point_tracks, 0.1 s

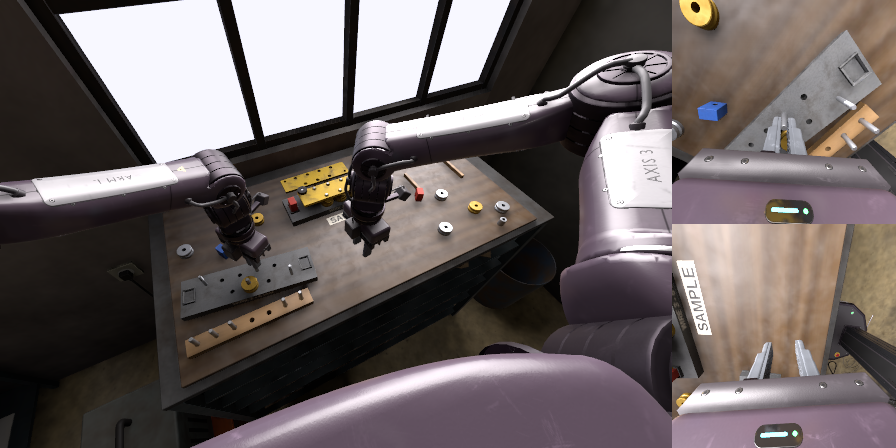R 64 53 661, 0 61 79, 52 67 -52, 32. L -204 93 668, 0 62 79, 86 41 -32, 8. Base. Camera 660, 0 -61 -79
0: (365.6, 213.2, 0.566)
1: (355.1, 237.3, 0.675)
2: (367.3, 252.5, 0.647)
10: (239.3, 232.1, 0.573)
11: (257.0, 263.3, 0.663)
12: (248.3, 258.1, 0.672)
base: (0.000, 0.000, 0.000)

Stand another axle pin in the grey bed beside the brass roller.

0: (365.7, 213.3, 0.566)
1: (355.2, 237.3, 0.675)
2: (367.4, 252.5, 0.647)
10: (240.0, 234.1, 0.578)
11: (256.3, 264.1, 0.669)
12: (250.1, 260.4, 0.675)
